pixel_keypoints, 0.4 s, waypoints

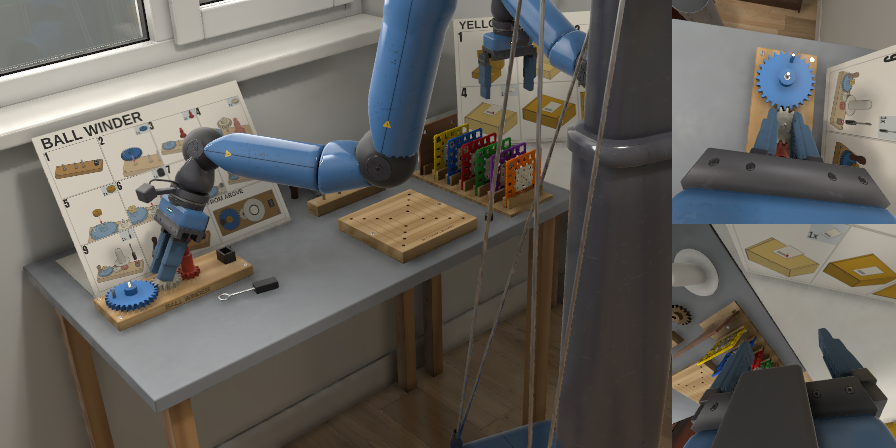R 371 -294 1862, 7 89 45, 94 -21 26, 94. L -300 80 1487, -35 92 17, -55 -35 76, 21. Base. Camera 776, -7 -89 -45

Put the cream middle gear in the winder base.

R670215500 L349472501320558506334579495 B500500500
